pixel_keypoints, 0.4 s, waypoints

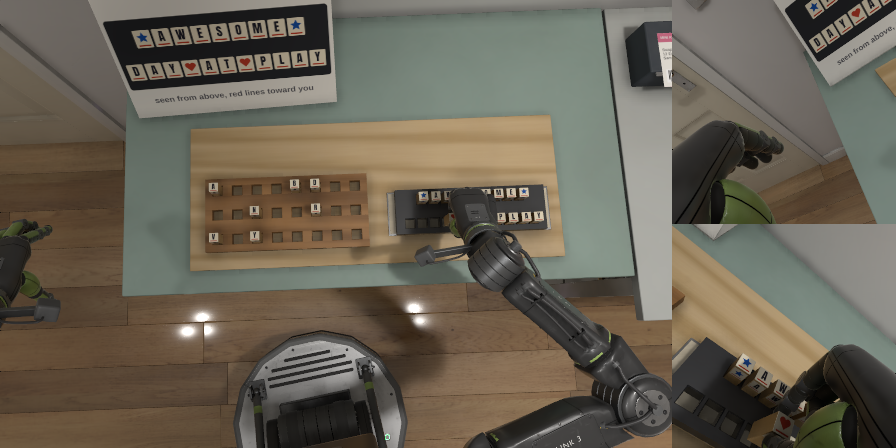R 221 -13 986, 1 15 99, -4 -99 15, 5, tips 15 32 124, 16 59 125, 7 45 63, -10 43 56, -22 42 51. L -455 66 818, 1 15 99, 20 97 -15, 96, tips 15 12 123, 21 -106 124, 4 -106 125, -13 -107 122, -28 -104 102. Base. Camera 1060, -1 -15 -99

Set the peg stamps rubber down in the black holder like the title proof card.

R629471503615496503614481502t501515496i502486495m500500500r500500500l500500500 L163551500 B500500500
